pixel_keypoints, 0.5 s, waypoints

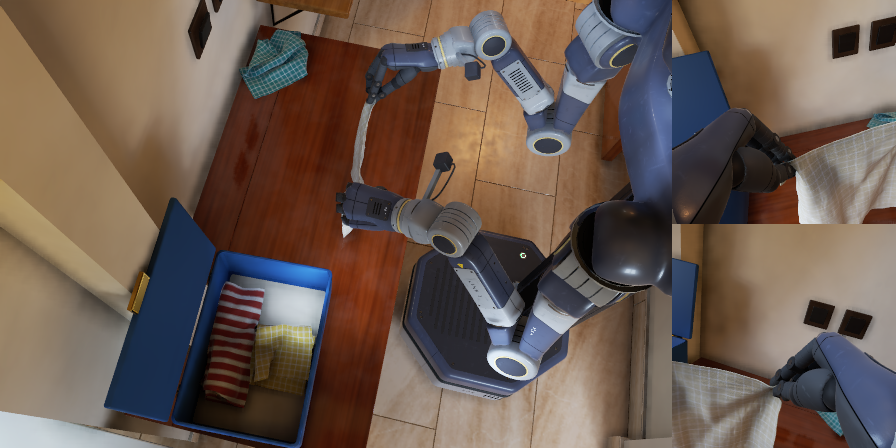R 75 -245 1144, -51 63 58, -86 -39 -34, 0, tips 15 46 125, 23 53 126, 3 46 125, -12 47 122, -28 49 110. L 32 -60 1100, -24 -16 96, 95 18 27, 0, tips 14 -42 125, 21 -51 126, 3 -48 126, -13 -47 121, -28 -49 109. Base. Camera 1233, 2 -37 -93

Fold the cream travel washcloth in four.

R577235514548319505539312508t504532484i496477490m502491495r500501500l500500500 L547457478527453481517450480t505468484i498519492m501510494r500500500l500499500 B500500500
